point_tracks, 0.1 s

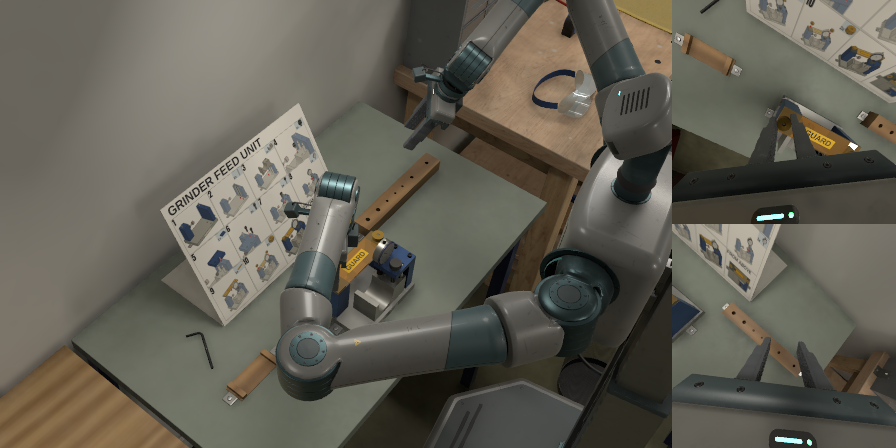R 171 -206 1904, -40 47 79, 9 -84 54, 49. L -7 113 1707, -4 65 76, 2 -76 66, 25. Camera 1487, 4 -65 -76
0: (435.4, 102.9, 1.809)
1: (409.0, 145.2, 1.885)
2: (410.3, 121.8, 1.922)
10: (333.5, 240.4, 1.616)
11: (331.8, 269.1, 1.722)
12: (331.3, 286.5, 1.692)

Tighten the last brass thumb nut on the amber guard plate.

0: (435.5, 103.0, 1.809)
1: (409.1, 145.3, 1.885)
2: (410.4, 121.8, 1.922)
10: (333.6, 240.3, 1.617)
11: (334.6, 274.7, 1.713)
12: (328.5, 280.7, 1.702)
